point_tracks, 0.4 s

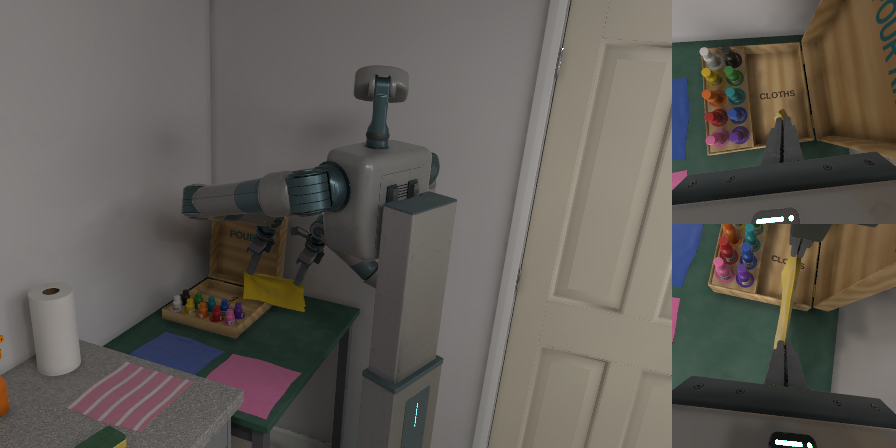R -138 209 2084, -35 77 53, 36 -41 84, 2. L -319 174 2145, -35 77 53, 36 -41 84, 2. Base. Camera 1073, 6 -94 -34
0: (308.0, 256.1, 2.020)
1: (295.9, 281.9, 2.074)
2: (298.5, 278.8, 2.093)
10: (259.1, 245.3, 2.082)
11: (251.5, 267.9, 2.155)
12: (248.6, 270.7, 2.136)
base: (0.000, 0.000, 0.000)

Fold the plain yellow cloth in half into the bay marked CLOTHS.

0: (286.9, 251.5, 2.045)
1: (276.6, 277.1, 2.102)
2: (279.4, 273.8, 2.121)
10: (239.5, 241.2, 2.107)
11: (233.6, 263.2, 2.183)
12: (230.5, 266.3, 2.164)
